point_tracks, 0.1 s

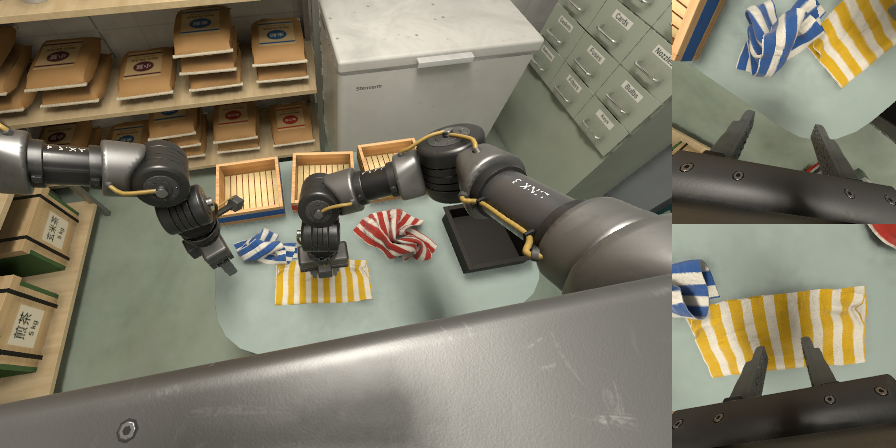R -29 122 791, 0 49 87, 99 -11 6, 42. L -258 77 713, 0 49 87, 58 71 -40, 70. Camera 809, 0 -49 -87
0: (321.9, 251.4, 0.687)
1: (311.8, 272.3, 0.790)
2: (335.8, 269.3, 0.793)
10: (203.3, 232.2, 0.608)
11: (231.4, 271.3, 0.695)
12: (214.5, 241.9, 0.731)

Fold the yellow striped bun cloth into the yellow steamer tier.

0: (321.2, 253.9, 0.699)
1: (311.3, 273.8, 0.803)
2: (335.0, 271.6, 0.805)
10: (203.5, 232.2, 0.608)
11: (231.6, 271.3, 0.695)
12: (214.7, 241.9, 0.731)
